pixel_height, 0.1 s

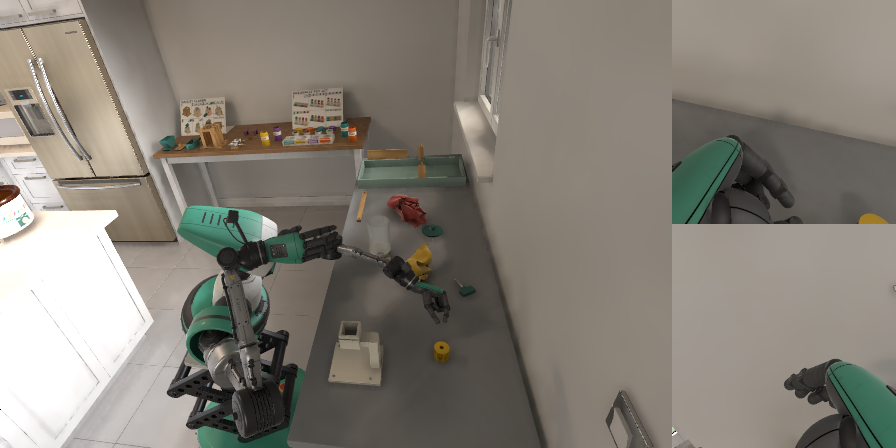R -115 519 799, 58 20 79, 81 -21 -54, 96, tips 15 -12 123, 21 106 124, 4 106 125, -13 107 122, -28 104 102. L 228 939 851, 11 63 -77, -99 0 -15, 1, tips 15 -35 125, 16 -59 125, 6 -44 75, -10 -40 66, -22 -39 60. Base. Camera 992, -6 54 84, 99 12 0

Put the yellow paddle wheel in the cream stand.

R314229473 L438326048500507500501t500500500i500499500m500500500r499500500l500500500
